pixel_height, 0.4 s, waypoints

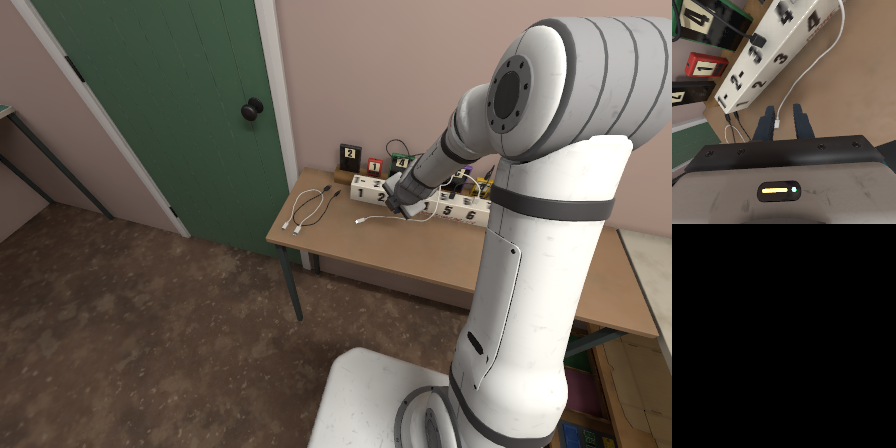R 167 600 546, -5 88 47, 56 41 -72, 26. Base. Camera 705, 0 78 62, 100 0 0

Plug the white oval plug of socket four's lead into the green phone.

R375206093475523535500 B500500500
